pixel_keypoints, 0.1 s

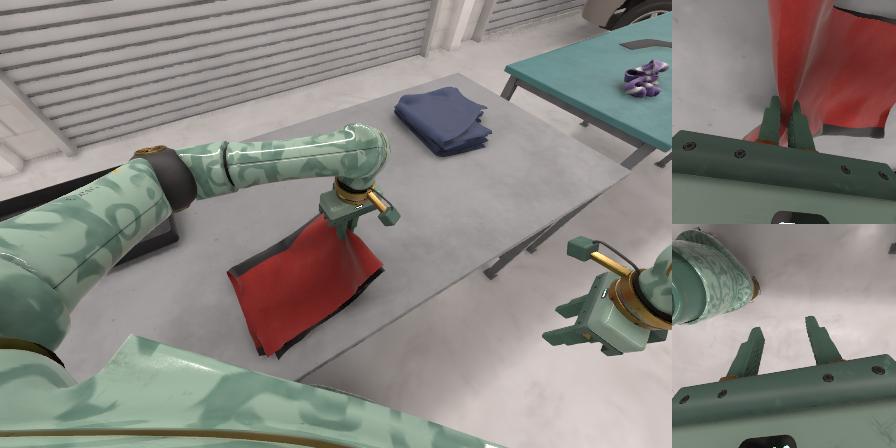R 369 165 431, -7 54 84, 71 -57 42, 50. L 20 17 564, -9 61 79, -87 34 -36, 10. Base. Head 14 54. Camera 1378, 0 -58 -81

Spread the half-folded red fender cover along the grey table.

R796617500 L509440441498506454508499450
